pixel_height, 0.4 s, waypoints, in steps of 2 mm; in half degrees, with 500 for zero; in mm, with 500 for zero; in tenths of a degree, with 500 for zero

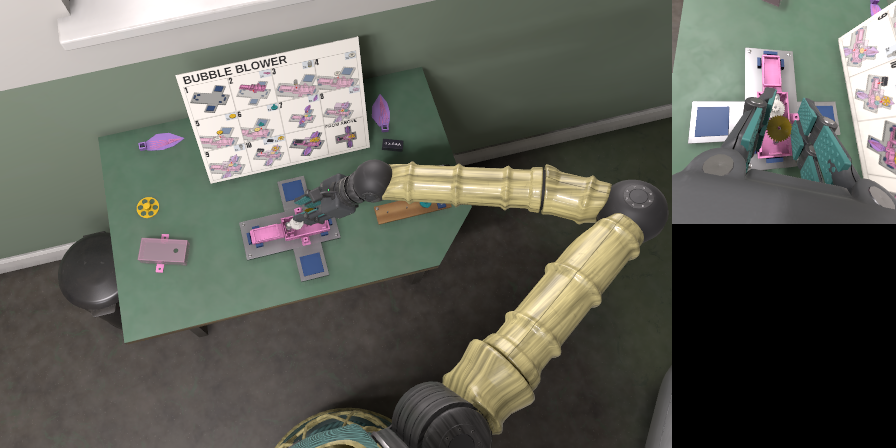R -71 1289 513, -63 77 3, 4 0 100, 30. Base. Camera 2141, 0 94 35, 100 0 0

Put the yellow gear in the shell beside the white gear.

R301212422500497501495 B500500500
